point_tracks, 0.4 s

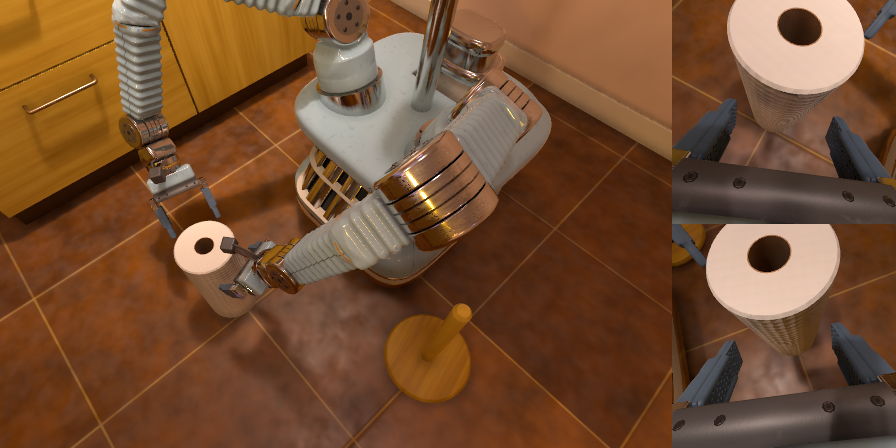R -320 -4 900, 34 88 34, -86 44 -26, 94. L -200 96 842, -58 12 80, 47 -75 46, 94. Camera 1018, 0 -52 -85
0: (167.5, 172.3, 0.860)
1: (217.0, 210.3, 0.915)
2: (168.9, 232.3, 0.886)
10: (265.5, 266.7, 0.746)
11: (255.6, 247.4, 0.869)
12: (224.2, 290.8, 0.816)

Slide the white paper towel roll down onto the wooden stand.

0: (170.0, 176.6, 0.867)
1: (218.8, 214.3, 0.922)
2: (171.0, 236.0, 0.893)
10: (264.5, 267.7, 0.753)
11: (254.7, 248.5, 0.876)
12: (223.6, 291.7, 0.824)
